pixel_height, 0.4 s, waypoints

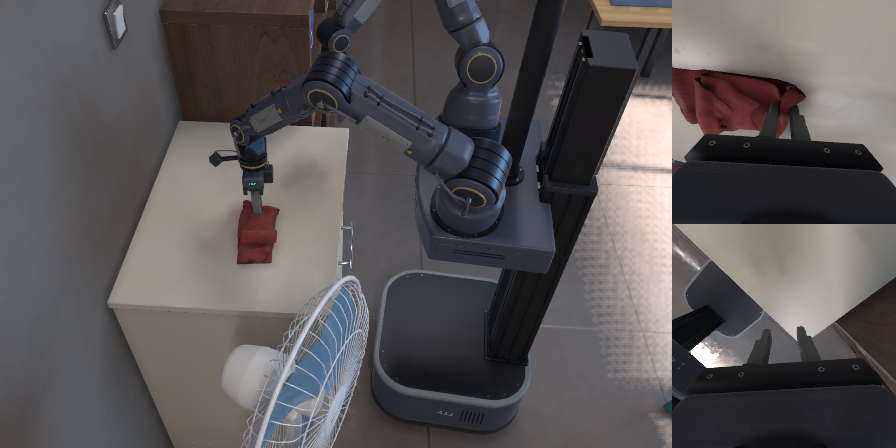R 0 968 1320, 1 100 0, -74 0 67, 36. L -192 1078 1087, 0 99 -13, -4 13 99, 16. Base. Camera 1323, 0 73 69, 100 0 0

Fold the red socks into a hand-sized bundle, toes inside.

R333112355 L257208242501500500490 B500500500
